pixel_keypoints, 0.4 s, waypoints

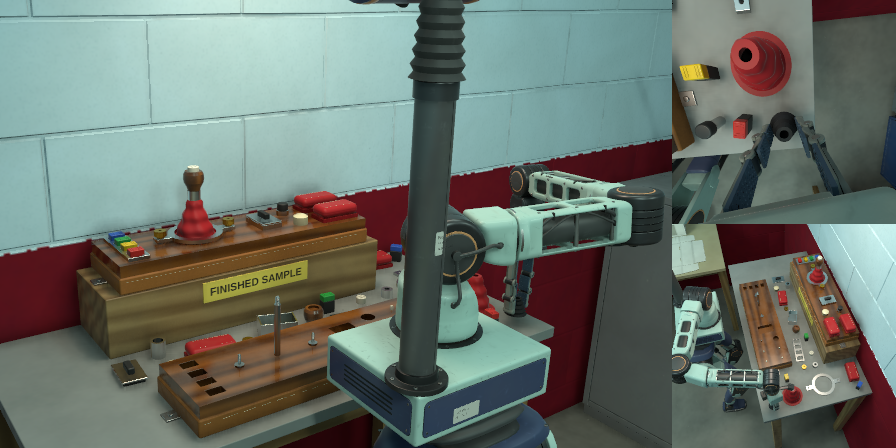R 405 172 1714, -3 95 32, 71 -21 67, 41. Base. Camera 751, 3 -95 -32

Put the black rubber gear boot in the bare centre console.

R635508444622593446636583445 B500500500
